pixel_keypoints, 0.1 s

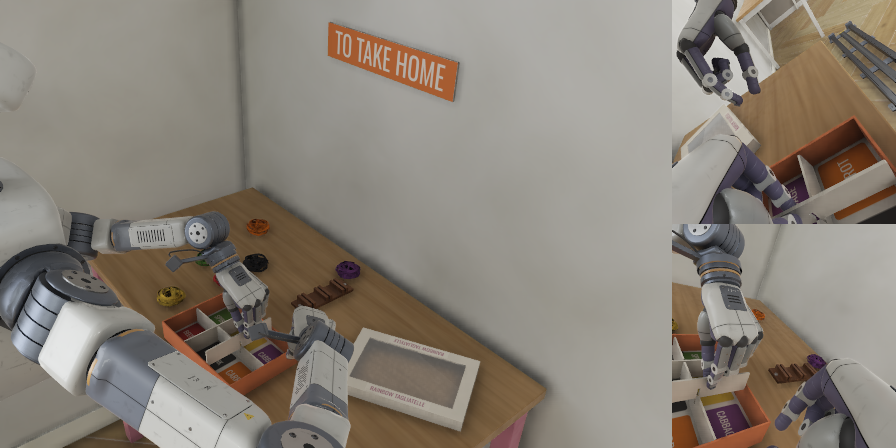R -82 227 1133, -31 60 74, 10 -75 66, 6, tips 15 32 125, 15 62 125, 7 43 74, -10 40 66, -22 39 59. L -186 220 1252, 4 90 43, -75 -26 60, 0, tips 15 -39 124, 17 -53 126, 7 -44 64, -10 -42 58, -22 -41 53. Base. Camera 905, 3 -86 -51

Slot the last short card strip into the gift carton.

R473633500454687502456673498t500500500i499500500m500500500r500500500l500500500 L403587502t501493498i501507497m500500500r500501501l500500500 B500500500
